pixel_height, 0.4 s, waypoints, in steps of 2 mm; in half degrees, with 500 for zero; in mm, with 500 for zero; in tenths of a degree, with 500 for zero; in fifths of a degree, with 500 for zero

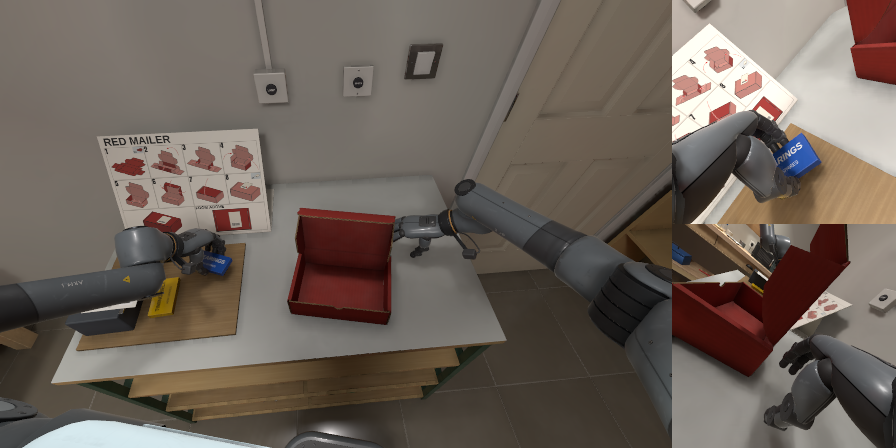R 176 660 467, -26 96 6, -94 -26 22, 62, tips 17 8 124, 27 86 125, 6 86 125, -16 86 121. L -325 653 424, 0 100 0, -30 0 -95, 45, tips 16 -17 123, 26 -78 125, 6 -79 124, -15 -78 121. Base. Head 9 50. Camera 1515, 0 76 64, 100 0 0

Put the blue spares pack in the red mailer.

R400248427500500500501t500500500i500500500m500500500r500500500 L204247460500500500485t502481497i499511499m500505500r501502499 B500500500 E500500
